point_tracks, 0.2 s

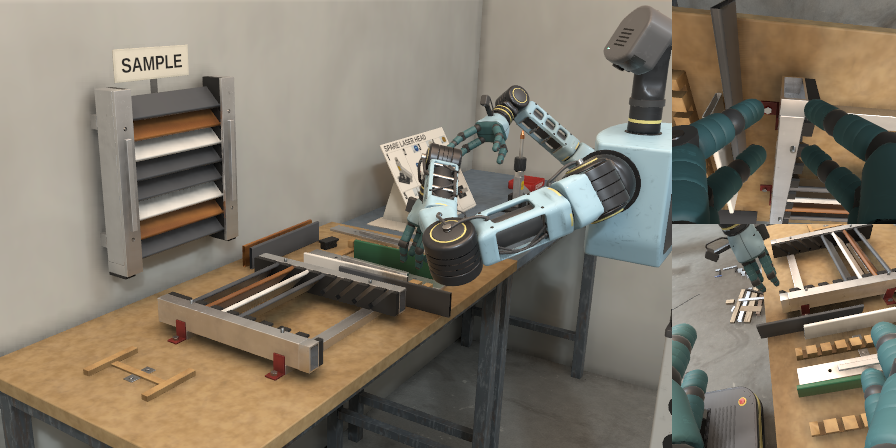R 341 -174 1853, -54 66 -53, -74 -8 66, 112, tips 19 -66 131, 19 66 131, -19 66 131, -19 -66 131. L 173 70 1629, -20 89 40, -50 26 -83, 26, tips 19 21 131, 19 -21 131, -19 -21 131, -19 21 131. Base. Camera 694, 1 -96 -29
0: (494.8, 123.5, 1.916)
1: (497.7, 152.6, 1.809)
2: (451.2, 151.8, 1.897)
3: (0.019, -0.066, 0.131)
4: (0.019, 0.066, 0.131)
5: (-0.019, 0.066, 0.131)
6: (-0.019, -0.066, 0.131)
10: (429.0, 205.2, 1.581)
11: (410.6, 258.6, 1.610)
12: (419.3, 252.5, 1.648)
13: (0.019, 0.021, 0.131)
14: (0.019, -0.021, 0.131)
15: (-0.019, -0.021, 0.131)
16: (-0.019, 0.021, 0.131)
base: (0.000, 0.000, 0.000)

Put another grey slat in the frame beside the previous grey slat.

0: (494.7, 123.6, 1.917)
1: (497.7, 152.6, 1.810)
2: (451.1, 151.8, 1.897)
10: (439.1, 207.5, 1.630)
11: (416.0, 256.5, 1.666)
12: (425.6, 250.9, 1.702)
